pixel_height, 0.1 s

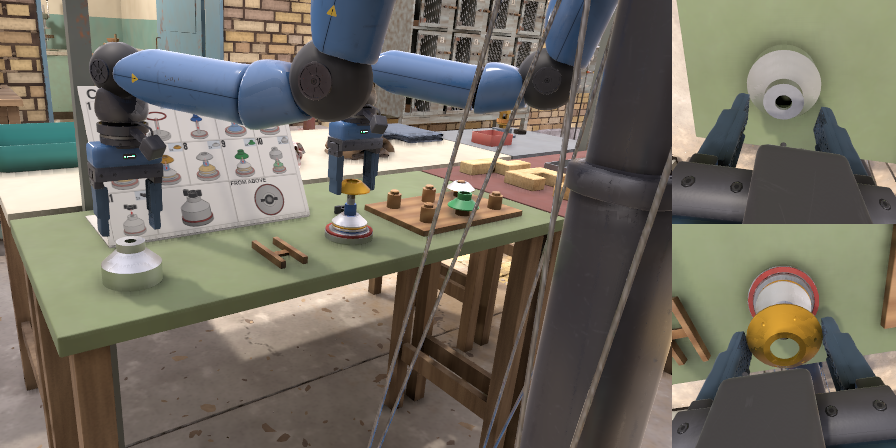R 47 271 1026, 0 100 0, 82 0 57, 69. L -296 286 784, 0 100 0, 82 0 57, 64. Base. Camera 379, 2 33 95, 100 -6 0

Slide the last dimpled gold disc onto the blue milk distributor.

R351191095500500500495 L129222093 B500500500
